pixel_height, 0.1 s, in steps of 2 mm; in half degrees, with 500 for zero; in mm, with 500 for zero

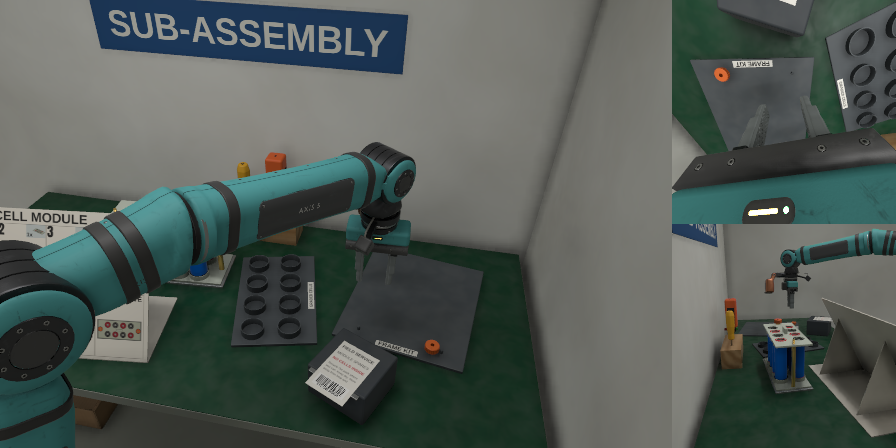R 86 640 736, -1 100 1, -99 -1 15, 44. Camera 1587, 1 58 82, 100 -2 0

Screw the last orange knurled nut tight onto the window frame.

R406295462500478499500
